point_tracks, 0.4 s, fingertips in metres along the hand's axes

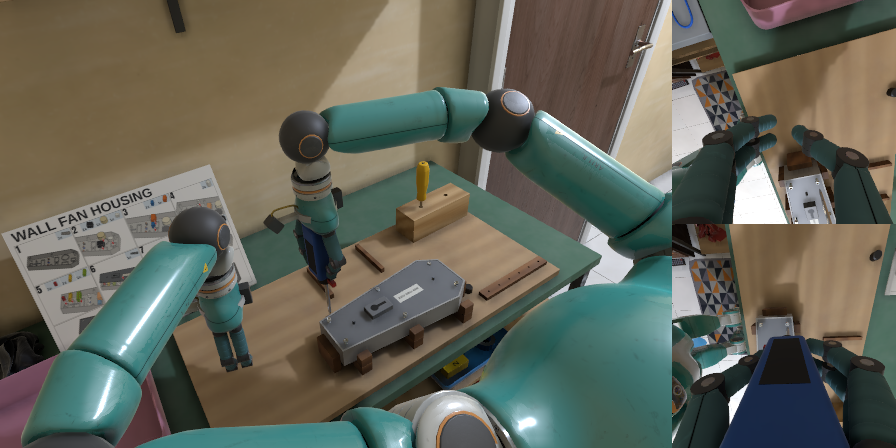R -20 68 737, 10 80 59, -53 -46 71, 36, tips 0 -23 145, 12 30 146, -12 30 146. L -155 200 688, 7 79 60, -25 -57 78, 16, tips 0 17 146, 12 -16 147, -12 -15 146. Base. Camera 736, -7 -79 -60
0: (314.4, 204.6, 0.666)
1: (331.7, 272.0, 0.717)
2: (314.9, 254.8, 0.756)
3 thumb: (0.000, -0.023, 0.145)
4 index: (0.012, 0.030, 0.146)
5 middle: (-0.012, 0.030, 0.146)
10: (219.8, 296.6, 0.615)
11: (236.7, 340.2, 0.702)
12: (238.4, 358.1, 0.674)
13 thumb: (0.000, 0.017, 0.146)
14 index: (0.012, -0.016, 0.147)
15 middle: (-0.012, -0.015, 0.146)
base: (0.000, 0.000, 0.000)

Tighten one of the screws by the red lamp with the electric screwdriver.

0: (313.0, 208.4, 0.668)
1: (328.1, 273.1, 0.724)
2: (315.8, 260.3, 0.753)
3 thumb: (0.000, 0.007, 0.131)
4 index: (0.012, 0.012, 0.141)
5 middle: (-0.012, 0.010, 0.141)
10: (220.1, 296.2, 0.615)
11: (236.9, 339.5, 0.702)
12: (238.7, 357.9, 0.673)
15 middle: (-0.012, -0.016, 0.146)
